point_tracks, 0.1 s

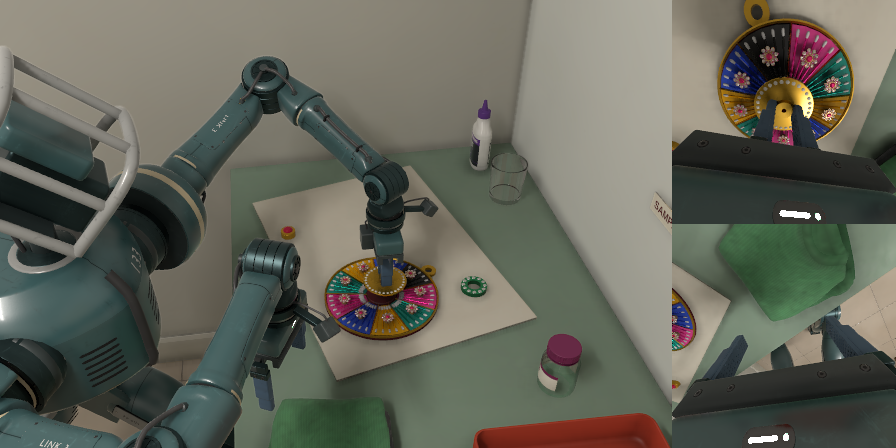R -78 215 1041, 3 78 62, -33 59 -73, 110. L 92 94 1332, 4 78 62, 11 61 -78, 23. Base. Camera 963, -3 -78 -62
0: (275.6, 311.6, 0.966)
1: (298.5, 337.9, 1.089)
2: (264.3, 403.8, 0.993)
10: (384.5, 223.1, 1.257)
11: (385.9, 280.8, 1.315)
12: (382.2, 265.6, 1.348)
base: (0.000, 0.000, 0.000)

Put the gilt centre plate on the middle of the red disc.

0: (275.6, 311.5, 0.967)
1: (298.5, 337.8, 1.089)
2: (264.3, 403.7, 0.993)
10: (381.8, 226.2, 1.255)
11: (382.8, 283.2, 1.314)
12: (379.6, 269.5, 1.344)
